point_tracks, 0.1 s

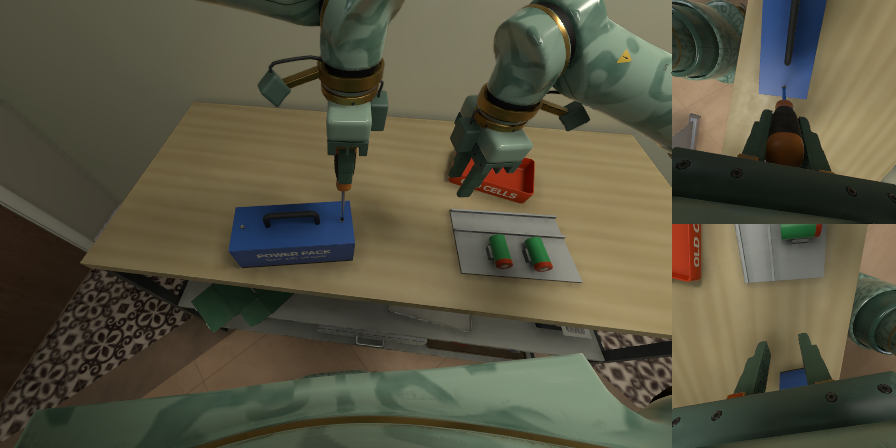R 212 -74 439, 0 54 84, 8 84 -54, 34. L 15 -87 396, -1 54 84, 3 -84 54, 28. Base. Camera 521, 0 -54 -84
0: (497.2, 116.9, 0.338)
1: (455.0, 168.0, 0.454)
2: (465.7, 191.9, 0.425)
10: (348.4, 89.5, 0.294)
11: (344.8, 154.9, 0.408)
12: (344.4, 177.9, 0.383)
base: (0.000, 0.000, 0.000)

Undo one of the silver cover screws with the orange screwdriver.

0: (497.3, 116.7, 0.338)
1: (455.1, 167.9, 0.454)
2: (465.8, 191.8, 0.425)
10: (348.9, 81.9, 0.286)
11: (346.2, 157.4, 0.392)
12: (343.5, 166.9, 0.381)
